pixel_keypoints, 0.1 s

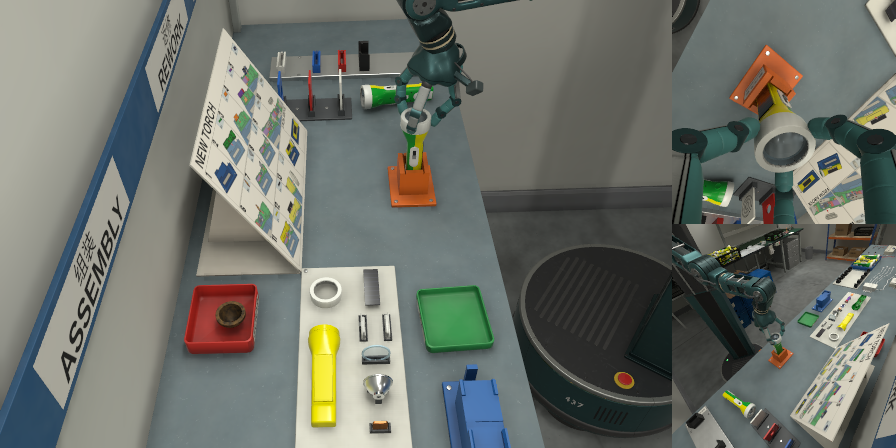R 151 -198 1168, -20 71 67, -96 -3 -26, 51, tips 0 -34 152, 29 17 152, -29 17 152. Base. Camera 878, -3 -70 -72

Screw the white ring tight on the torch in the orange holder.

R599263491593348491565331510t500521492i477487490m526485488 B500500500
